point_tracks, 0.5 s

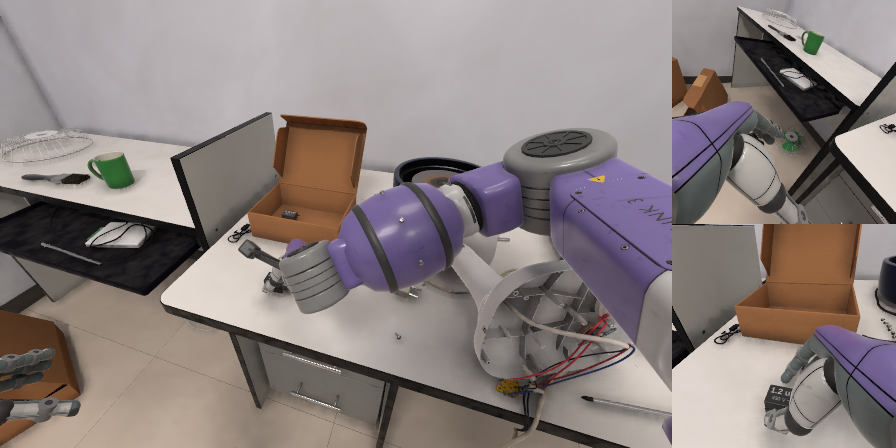R -116 101 534, -56 55 62, 29 -57 77, 24, tips 16 20 125, 15 73 126, 7 45 64, -10 42 59. L -354 197 349, 50 20 84, 81 23 -54, 96, tips 15 12 123, 21 -106 124, 4 -106 125, -13 -107 122. Camera 418, 0 -82 -58
0: (305.5, 244.0, 0.460)
1: (269.0, 284.1, 0.517)
2: (279.5, 267.7, 0.551)
3: (0.016, 0.020, 0.125)
4: (0.015, 0.073, 0.126)
5: (0.007, 0.045, 0.064)
6: (-0.010, 0.042, 0.059)
10: (-131.0, 417.0, 0.248)
11: (65.3, 407.6, 0.318)
12: (40.2, 357.9, 0.381)
13: (0.015, 0.012, 0.123)
14: (0.021, -0.106, 0.124)
15: (0.004, -0.106, 0.125)
16: (-0.013, -0.107, 0.122)

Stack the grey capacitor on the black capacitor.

0: (305.3, 212.0, 0.462)
1: (268.5, 256.0, 0.518)
2: (280.0, 240.2, 0.555)
3: (0.016, 0.016, 0.125)
4: (0.015, 0.077, 0.126)
5: (0.007, 0.043, 0.074)
6: (-0.010, 0.040, 0.066)
10: (-131.4, 417.2, 0.248)
11: (65.0, 407.8, 0.318)
12: (40.0, 358.0, 0.380)
